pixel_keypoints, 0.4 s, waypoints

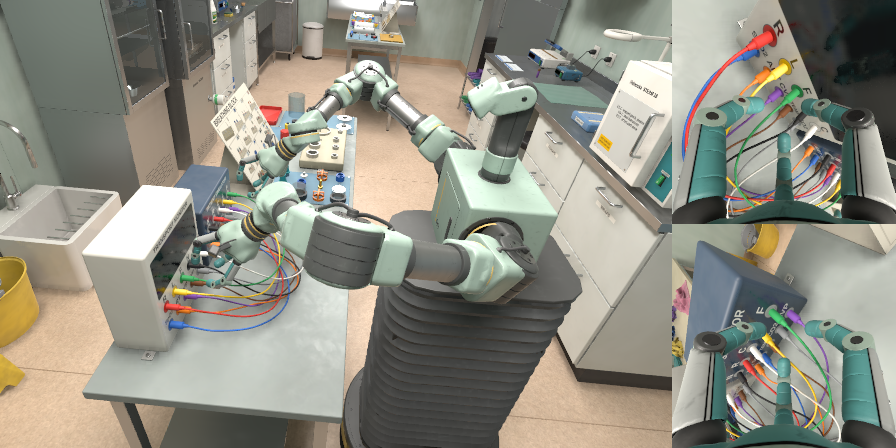R -254 -117 1194, -71 54 44, 70 61 37, 52, tips 0 -31 146, 31 18 147, -31 18 147. L -278 96 889, -72 55 42, -70 -59 -41, 50, tips 0 31 146, 30 -17 146, -30 -17 147. Base. Camera 1614, 7 -81 -58

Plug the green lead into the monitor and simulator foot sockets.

R468381471427403468453437477t500484501i511506500m489506500 L444503445387530440425569456t500518500i512493500m488493500 B500500500
